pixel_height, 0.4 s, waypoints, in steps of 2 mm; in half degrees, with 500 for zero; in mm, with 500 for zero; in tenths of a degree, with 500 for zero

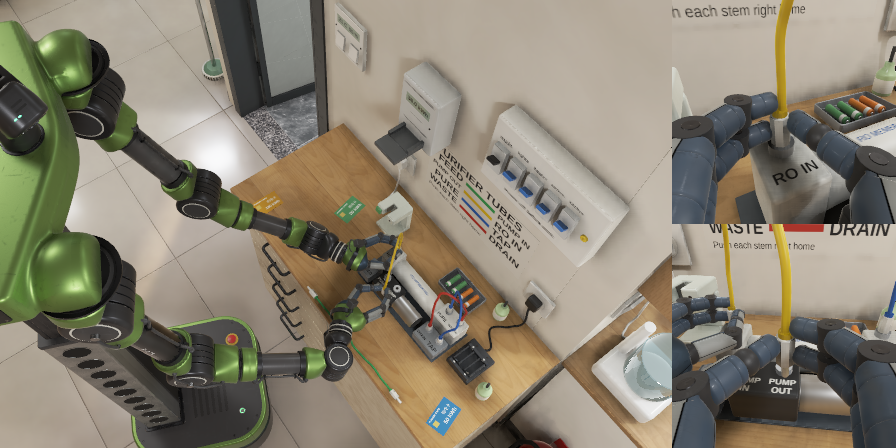R 98 1511 639, 75 12 65, 66 -9 -74, 7, tips 0 -11 144, 12 12 146, -12 13 146. L 145 1553 783, 98 7 19, 19 10 -98, 6, tips 0 10 144, 12 -12 147, -12 -14 147. Base. Camera 2511, -1 87 49, 100 1 0

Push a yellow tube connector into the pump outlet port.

R381290500500500500493t500519491i500484493m500483492 L395248478499500501494t500470481i500528486m500527487 B500500500
